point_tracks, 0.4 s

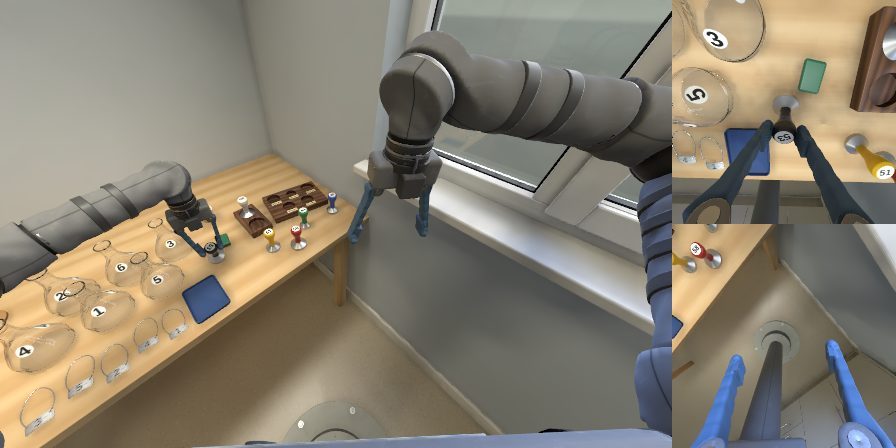R 102 14 440, 0 71 70, 99 -9 10, 124. L -391 73 698, 1 72 70, 82 -40 41, 35. Camera 629, 0 -71 -70
0: (399.1, 178.4, 0.355)
1: (350.6, 233.9, 0.433)
2: (421.7, 226.8, 0.447)
10: (192.1, 218.3, 0.615)
11: (218.6, 242.6, 0.709)
12: (200.1, 250.5, 0.687)

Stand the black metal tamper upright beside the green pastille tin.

0: (399.1, 178.3, 0.355)
1: (350.6, 233.9, 0.433)
2: (421.7, 226.8, 0.447)
10: (191.8, 216.7, 0.629)
11: (216.0, 241.3, 0.722)
12: (201.0, 247.6, 0.703)
